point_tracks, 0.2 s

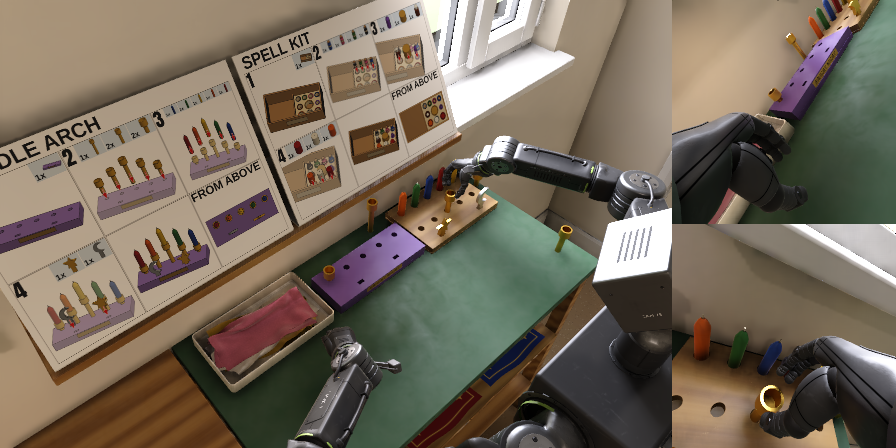R 309 -95 1466, -23 74 63, -35 -66 66, 41, tips 12 12 104, 20 67 105, 5 66 105, -8 34 55, -18 33 50. L 19 274 1157, -4 57 82, 23 81 -55, 38, tips 13 -14 105, 18 -64 105, 3 -64 105, -10 -65 102, -23 -67 92. Base. Camera 1091, 0 -70 -72
0: (468.8, 150.0, 1.391)
1: (457.2, 194.7, 1.446)
2: (445.9, 180.3, 1.486)
3: (0.012, 0.012, 0.104)
4: (0.020, 0.067, 0.105)
5: (0.005, 0.066, 0.105)
6: (-0.008, 0.034, 0.055)
7: (-0.018, 0.033, 0.050)
10: (347.8, 330.1, 1.059)
11: (347.6, 366.5, 1.141)
12: (341.1, 340.8, 1.173)
13: (0.013, -0.014, 0.105)
14: (0.018, -0.064, 0.105)
15: (0.003, -0.064, 0.105)
16: (-0.010, -0.065, 0.102)
17: (-0.023, -0.067, 0.092)
base: (0.000, 0.000, 0.000)

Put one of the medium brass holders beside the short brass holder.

0: (468.3, 150.0, 1.390)
1: (456.8, 194.7, 1.445)
2: (445.4, 180.2, 1.486)
4: (0.020, 0.066, 0.105)
10: (347.6, 330.3, 1.058)
11: (347.5, 366.7, 1.141)
12: (341.0, 340.9, 1.173)
15: (0.003, -0.065, 0.105)
16: (-0.010, -0.064, 0.102)
